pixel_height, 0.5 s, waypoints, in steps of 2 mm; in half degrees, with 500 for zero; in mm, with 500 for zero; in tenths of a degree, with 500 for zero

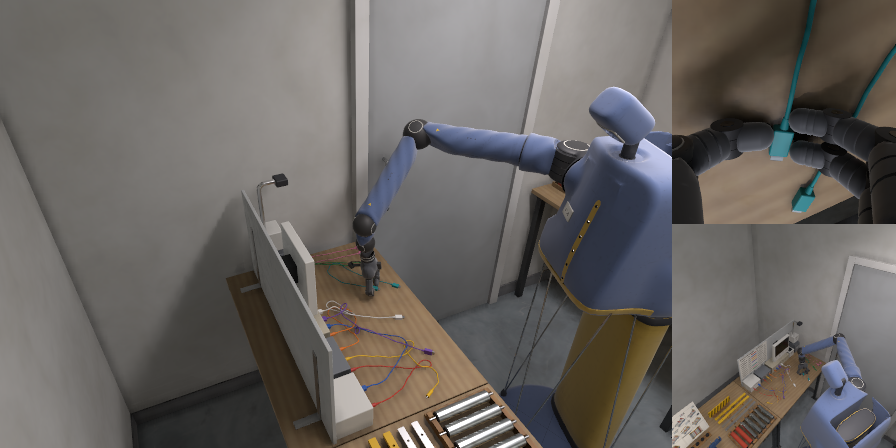R 116 1385 1557, 13 99 10, 18 -12 98, 12, tips 0 -20 158, 15 13 160, -15 16 160. Base. Camera 1389, -2 56 83, 100 3 0

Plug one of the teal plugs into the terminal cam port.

R372287001500500500488t500515493i500487494m500488494
